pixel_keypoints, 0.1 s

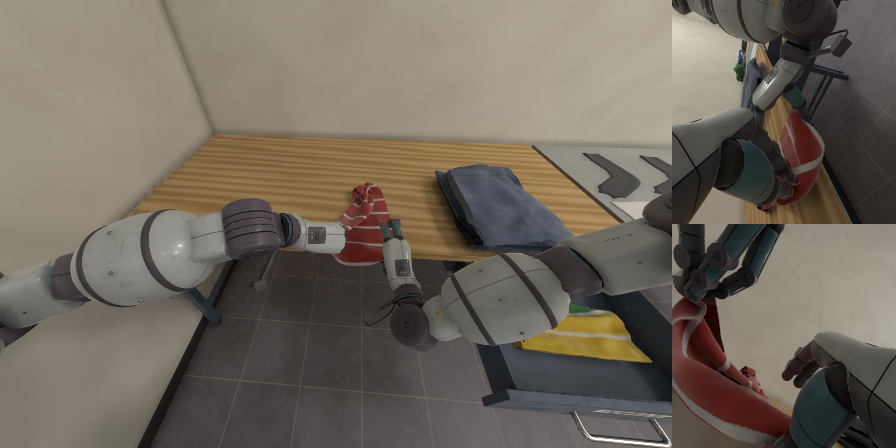R 146 58 665, 0 -22 97, 0 -97 -22, 90, tips 22 2 153, 30 113 155, 6 113 155. L -26 42 590, -1 5 100, -100 0 -1, 0, tips 19 -52 154, 29 -65 155, 5 -64 155. Base. Head 5 45. Camera 1329, 0 -71 -71

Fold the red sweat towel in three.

R558550498547552497549503500t500500500i500500500m500500500 L487524500t506468486i499522490m501510494 B500500500
